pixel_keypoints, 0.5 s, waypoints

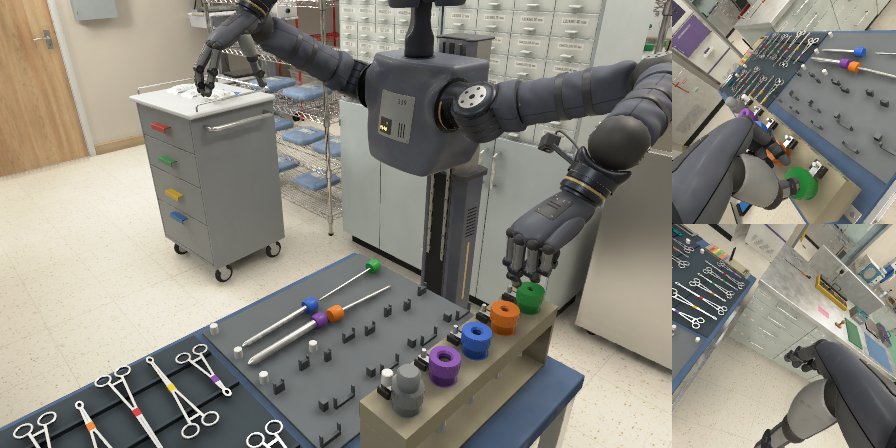R -198 -271 958, 3 88 47, -83 28 -49, 96, tips 15 -12 123, 21 106 124, 4 106 125, -13 107 122, -28 104 102. L 281 79 724, 3 88 47, 93 -20 31, 8, tips 15 -29 125, 15 -61 125, 7 -44 74, -10 -40 65, -21 -39 59. Base. Camera 590, -3 -89 -46

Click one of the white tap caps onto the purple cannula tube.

R392194502425286501372299501 L558503567565599562547606561t500501499i499496500m500500500r500500501l500500500 B500500500
